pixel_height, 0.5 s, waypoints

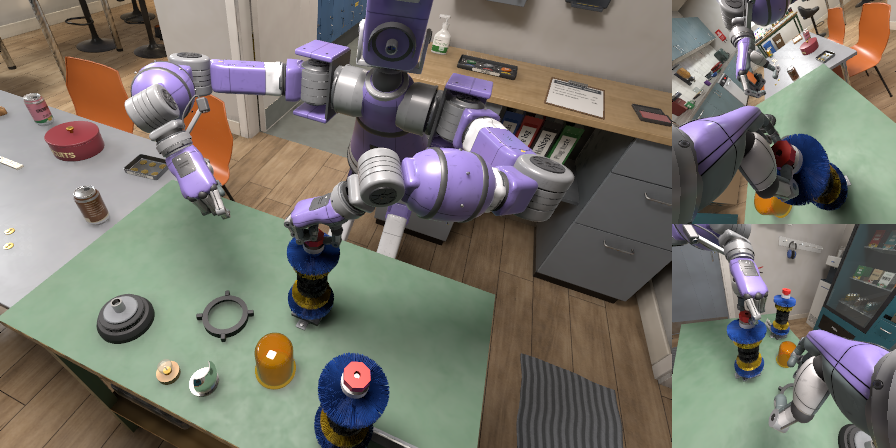R -188 519 565, 36 92 15, 38 0 -93, 30, tips 16 16 107, 16 78 108, 6 44 75, -10 40 66. L -4 532 486, 0 100 0, 97 0 -23, 20, tips 17 -23 107, 17 -69 108, 6 -45 62, -10 -43 56. Base. Camera 776, 5 70 71, 100 -8 0

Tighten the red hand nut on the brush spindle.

R225204258500500500501t500501499i500500500m500500500r500500500 L312240246501545500501t499501500i500499500m500500500r500501501 B500500500
